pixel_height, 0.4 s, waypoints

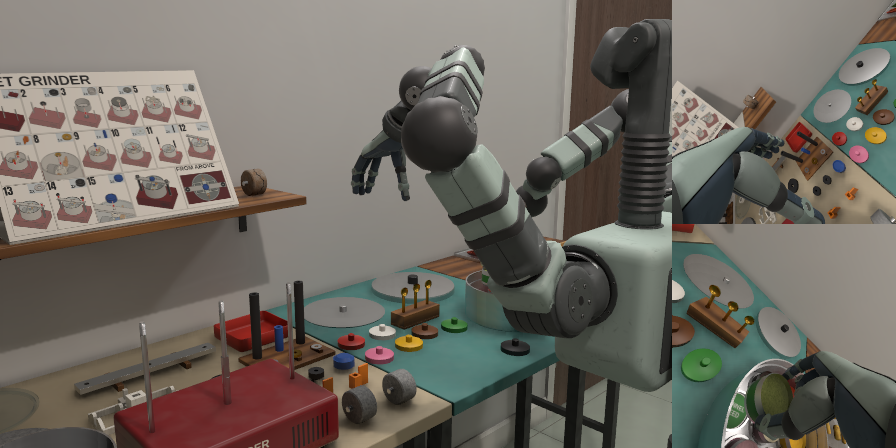R 349 444 1411, 0 100 0, -40 0 92, 32, tips 13 8 104, 13 68 105, 5 38 53, -9 36 47. L 81 203 1113, 0 100 0, 64 0 -77, 81, tips 13 10 103, 18 -89 104, 3 -89 105, -11 -90 102. Base. Camera 573, -1 23 97, 100 2 0

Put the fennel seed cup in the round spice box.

R493270124500501500485t501517498i500483497m500500500r500500500 L384191369500500500500
